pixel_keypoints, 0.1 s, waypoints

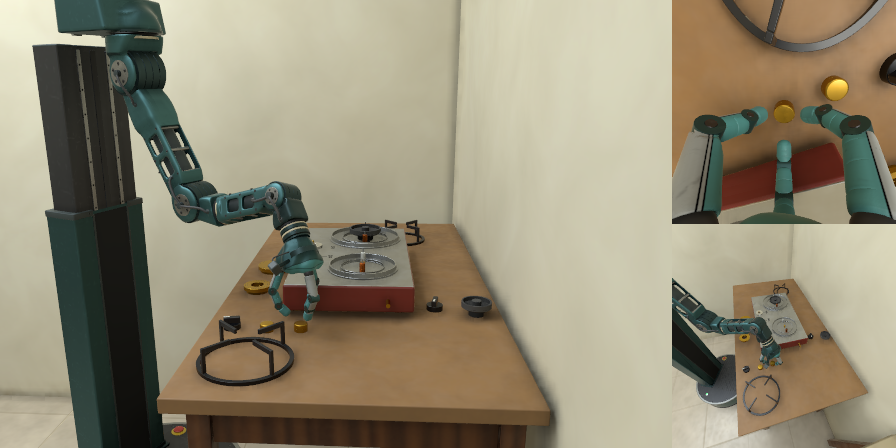R -76 182 1236, 1 97 25, -52 -21 83, 44, tips 0 -30 152, 26 15 152, -26 15 152. Base. Camera 527, -1 -97 -24

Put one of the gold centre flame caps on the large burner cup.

R462548501471635501457621501t500500500i500499500m501499500 B500500500
